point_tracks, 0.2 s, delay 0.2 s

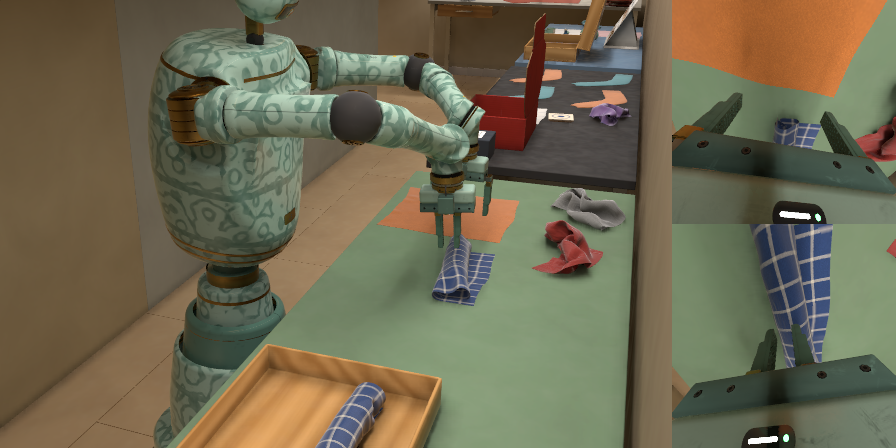R 238 37 1605, 8 93 36, 97 1 -24, 22. L 288 -41 1770, 0 93 38, 93 14 -34, 110. Base. Camera 1512, 0 -93 -38
0: (446.4, 186.5, 1.562)
1: (437.9, 240.1, 1.610)
2: (457.8, 240.5, 1.600)
10: (461.7, 156.1, 1.724)
11: (486.4, 209.2, 1.747)
12: (431.4, 201.9, 1.792)
base: (0.000, 0.000, 0.000)

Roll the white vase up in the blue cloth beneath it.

0: (441.2, 194.0, 1.573)
1: (430.2, 246.3, 1.622)
2: (447.1, 247.7, 1.615)
